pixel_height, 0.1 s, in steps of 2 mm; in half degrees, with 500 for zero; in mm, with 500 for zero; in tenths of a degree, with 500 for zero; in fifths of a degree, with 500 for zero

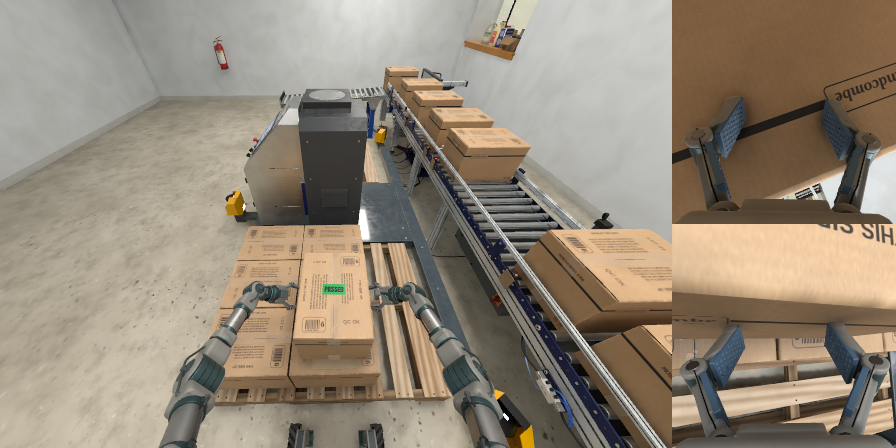R 155 948 491, -65 71 28, 0 -37 93, 79. L -173 943 494, 64 71 28, 0 -37 93, 74. Base. Head 0 44. Camera 1527, 0 70 71, 100 0 0

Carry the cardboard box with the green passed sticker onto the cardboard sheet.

R371297290500499502514 L295296292499500497519 B500500500
